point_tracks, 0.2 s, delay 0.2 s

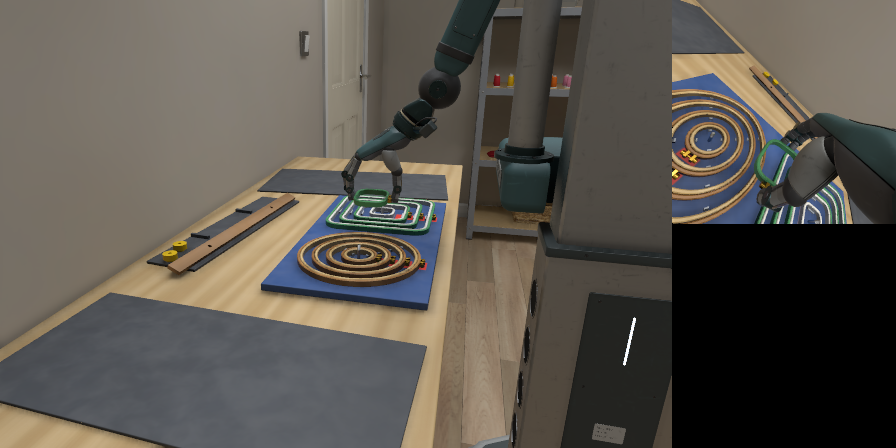R 75 -59 1009, 0 94 34, -97 -9 24, 71, tips 15 5 124, 22 90 125, 4 92 125. Base. Camera 400, 0 -94 -34
0: (374.4, 133.0, 0.968)
1: (395.5, 195.0, 0.997)
2: (350.6, 191.6, 1.020)
3: (0.015, 0.005, 0.124)
4: (0.022, 0.090, 0.125)
5: (0.004, 0.092, 0.125)
base: (0.000, 0.000, 0.000)

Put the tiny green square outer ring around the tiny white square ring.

0: (374.4, 133.0, 0.968)
1: (391.7, 194.7, 0.999)
2: (354.3, 191.9, 1.018)
3: (0.016, 0.020, 0.124)
4: (0.021, 0.078, 0.125)
5: (0.004, 0.089, 0.125)
base: (0.095, 0.000, 0.003)
